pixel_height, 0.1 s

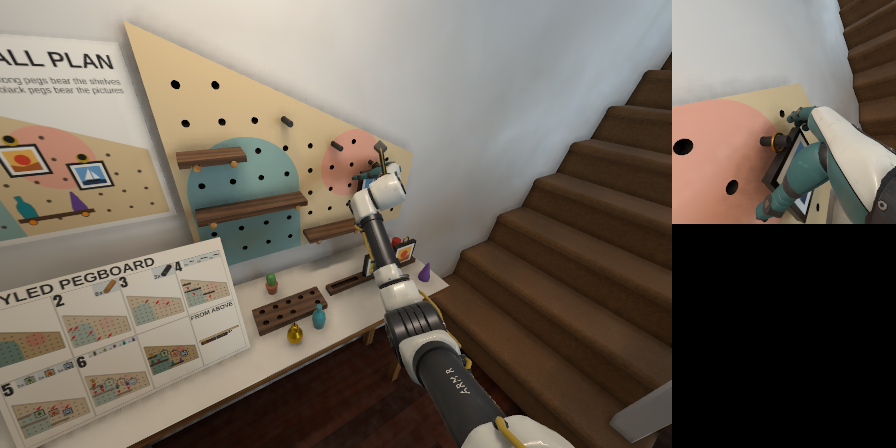R 133 288 754, -46 33 82, 84 -14 53, 96, tips 15 -21 118, 21 113 120, 4 115 120, -13 115 117, -28 111 98. Base. Head -30 27. Camera 645, 3 55 84, 100 -6 0

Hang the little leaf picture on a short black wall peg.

R372171358t500499500i500500500m500500500r500501499l500501499 B500500500 E500500
